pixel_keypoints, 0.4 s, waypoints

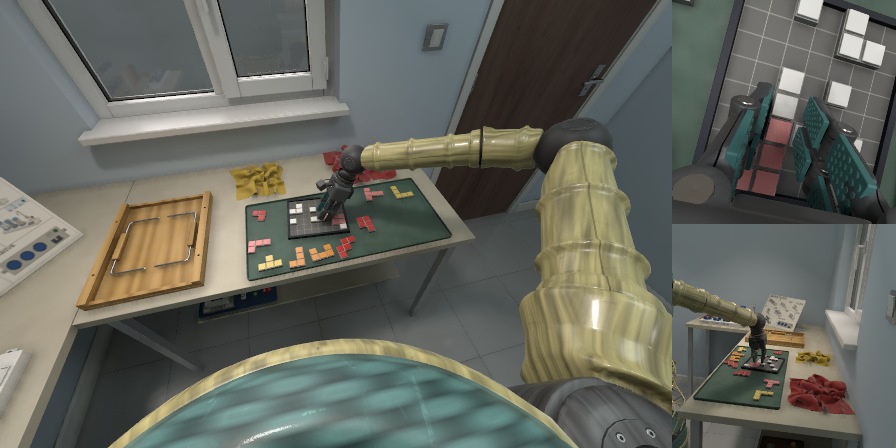R -38 -42 902, -41 64 65, -13 -74 66, 30. Camera 699, 0 -66 -75

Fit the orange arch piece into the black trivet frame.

R503448465491498460488477473
